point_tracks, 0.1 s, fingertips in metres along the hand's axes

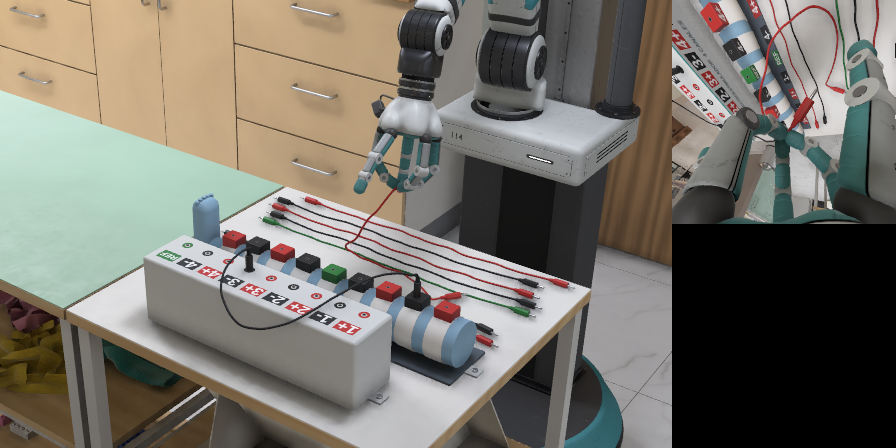R 104 -57 1816, -15 97 17, 91 20 -36, 0, tips 0 -7 135, 99 -32 140, 5 6 135, -6 5 135, -99 -32 140. Base. Camera 1006, 1 -89 -46
0: (411.0, 114.8, 1.795)
1: (393.5, 186.9, 1.819)
2: (404.9, 189.3, 1.812)
3 thumb: (0.000, -0.007, 0.135)
4 index: (0.099, -0.032, 0.140)
5 middle: (0.005, 0.006, 0.135)
6 ring: (-0.006, 0.005, 0.135)
7 little: (-0.099, -0.032, 0.140)
base: (0.000, 0.000, 0.000)

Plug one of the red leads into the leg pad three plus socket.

0: (426.6, 130.0, 1.756)
1: (408.1, 204.3, 1.768)
2: (420.2, 206.5, 1.761)
3 thumb: (0.000, -0.002, 0.130)
5 middle: (0.001, 0.002, 0.131)
6 ring: (-0.001, 0.002, 0.132)
7 little: (-0.100, -0.032, 0.139)
